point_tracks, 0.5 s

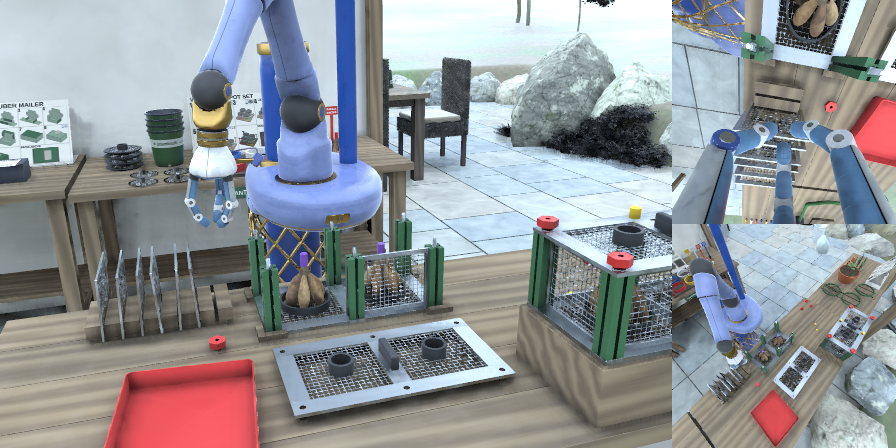R -241 -10 1193, -4 95 31, -8 30 -95, 18, tips 0 -17 147, 15 8 146, -15 8 147. Base. Camera 584, -3 -94 -33
0: (212.2, 158.6, 1.156)
1: (216.4, 215.1, 1.211)
2: (211.2, 220.8, 1.175)
3: (0.000, -0.017, 0.147)
4: (0.015, 0.008, 0.146)
5: (-0.015, 0.008, 0.147)
base: (0.000, 0.000, 0.000)

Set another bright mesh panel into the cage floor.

0: (181.7, 160.7, 1.159)
1: (188.1, 216.9, 1.214)
2: (178.0, 222.3, 1.180)
5: (-0.016, 0.009, 0.147)
